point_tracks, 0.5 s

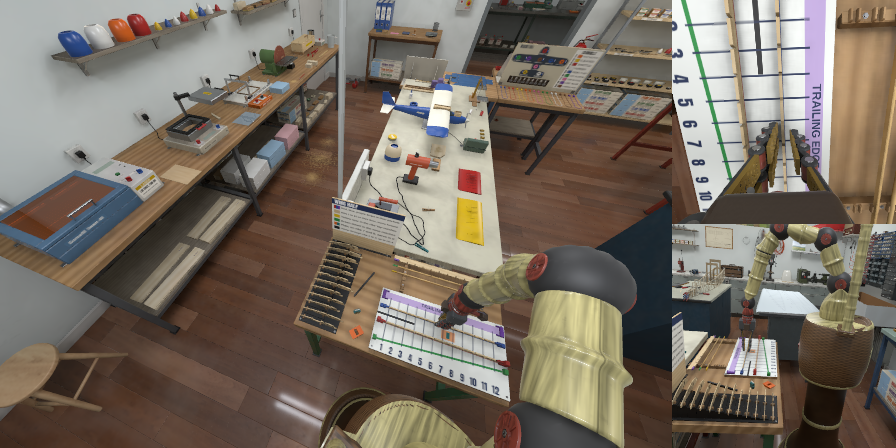R 430 396 942, 0 62 78, 33 -74 59, 18. Base. Camera 1040, 0 -62 -78
0: (452.6, 310.9, 0.849)
1: (440.7, 325.3, 0.931)
2: (441.3, 316.0, 0.954)
base: (0.000, 0.000, 0.000)

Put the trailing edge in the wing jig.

0: (457.0, 286.6, 0.872)
1: (444.9, 304.7, 0.949)
2: (445.6, 292.0, 0.982)
